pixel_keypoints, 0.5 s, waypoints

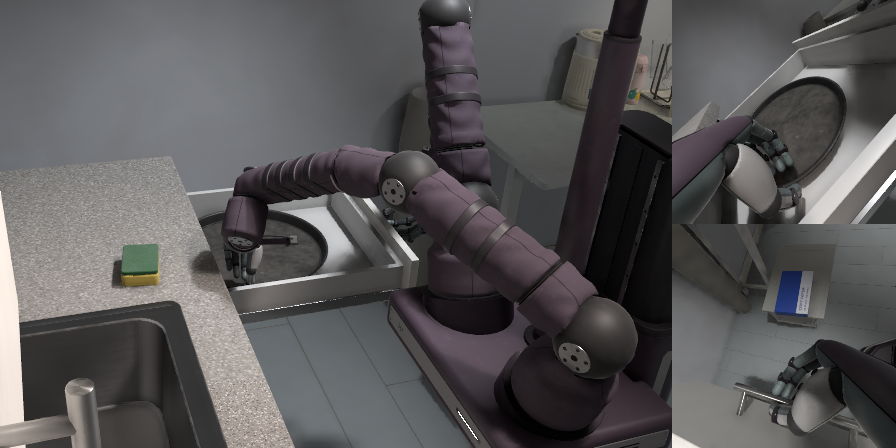R 119 -6 1949, -78 31 55, 62 53 58, 10, tips 15 30 140, 21 53 141, 4 56 141, -13 54 136, -27 55 121. L -178 117 1698, -7 82 57, 11 57 -81, 25, tips 15 -22 140, 21 -62 141, 4 -62 140, -12 -63 136, -27 -65 121. Camera 1000, 6 -87 -50

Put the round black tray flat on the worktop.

R591471500546492501550498498t502520493i499491495m500496497r501494499l500497500 L415527507413602511414589503t500490500i500509500m500509500r500509500l500510500
